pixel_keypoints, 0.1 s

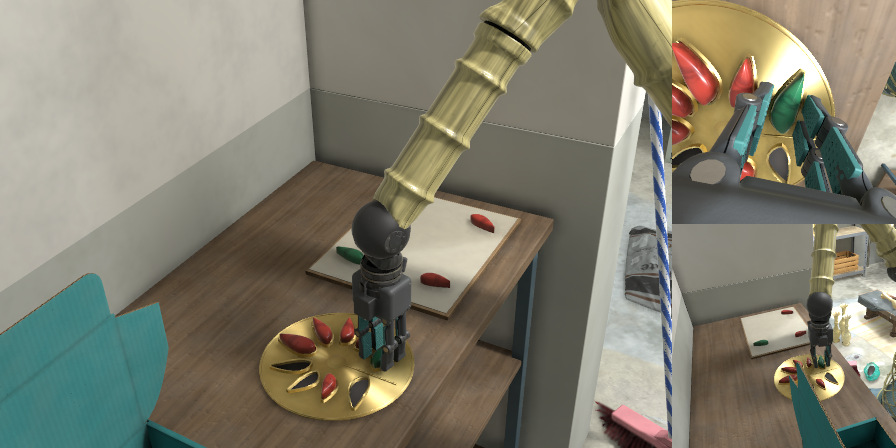R 75 203 1283, 4 85 53, 73 34 -59, 33. Camera 896, -6 -84 -54

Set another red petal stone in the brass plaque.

R544589497532667497557689497
